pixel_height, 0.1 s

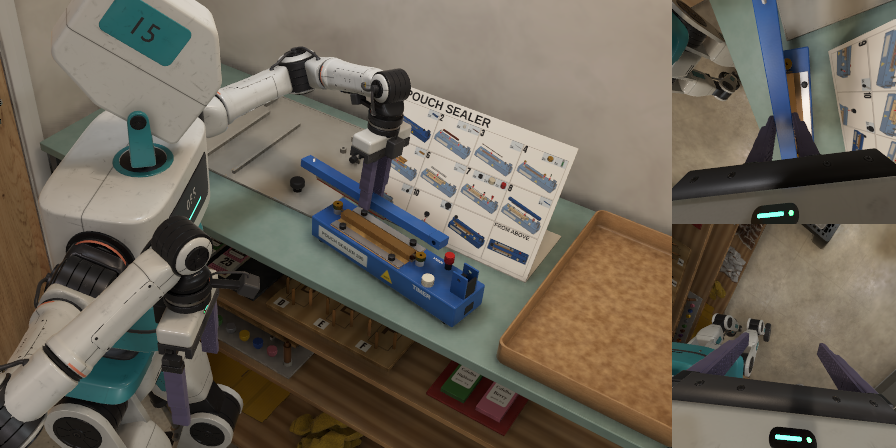R -173 984 839, 0 100 0, -18 0 -98, 128. L 108 1090 1420, -9 99 -8, 68 12 72, 30. Base. Camera 1250, 2 63 77, 100 -3 0

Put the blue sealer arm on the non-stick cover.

R195379265500500500500 L389207161500502499488 B500500500
